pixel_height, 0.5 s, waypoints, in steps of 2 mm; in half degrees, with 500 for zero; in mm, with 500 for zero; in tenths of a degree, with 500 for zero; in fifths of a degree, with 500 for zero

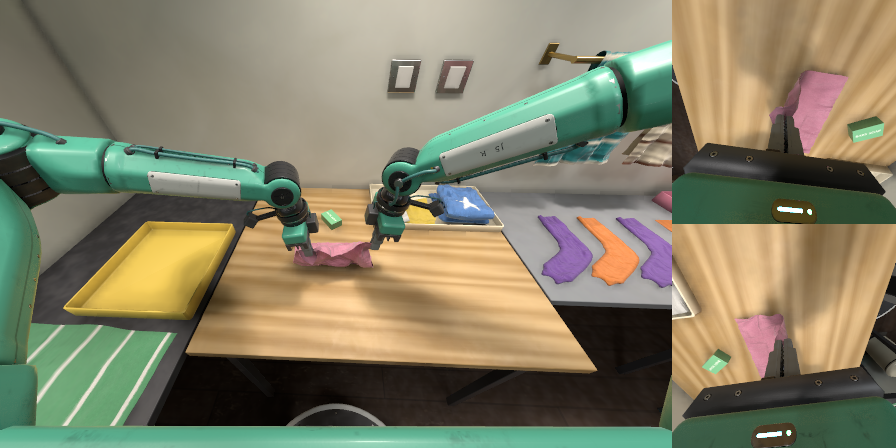R 98 420 374, -14 99 3, 1 3 -100, 2. L -71 447 375, 16 99 4, -2 -4 100, 2. Base. Head 0 43. Camera 1334, 0 69 73, 100 0 0

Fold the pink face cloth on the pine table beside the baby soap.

R374256445496500500503 L308262432496500500498 B500500500
